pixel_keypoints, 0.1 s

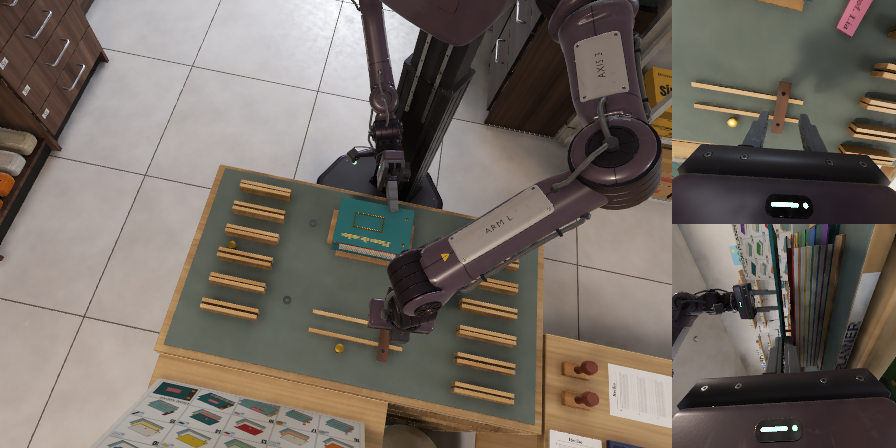R 130 -36 1038, 2 92 -40, -6 40 92, 2. L 112 199 900, -3 36 93, 99 11 -1, 42. Base. Camera 988, 6 -40 -91

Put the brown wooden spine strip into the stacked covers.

R552407500556473503555477497 L565637504569662501538652502 B500500500
